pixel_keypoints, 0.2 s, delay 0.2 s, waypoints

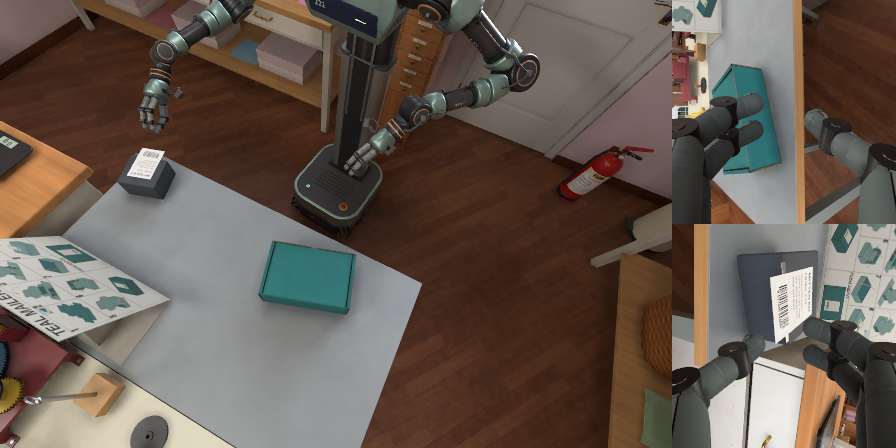R -598 -318 997, -17 98 6, -2 6 -100, 28, tips 0 -23 145, 12 22 146, -12 22 146. L 51 -167 915, -72 62 31, 29 -13 95, 30, tips 0 24 145, 12 -23 147, -12 -23 147. Base. Camera 914, 7 -44 -90

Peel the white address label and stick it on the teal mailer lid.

R322302500323360505312354496t500500500i500500500m500501500 L545377499517419495514419505t500501500i500500500m500499500 B500500499
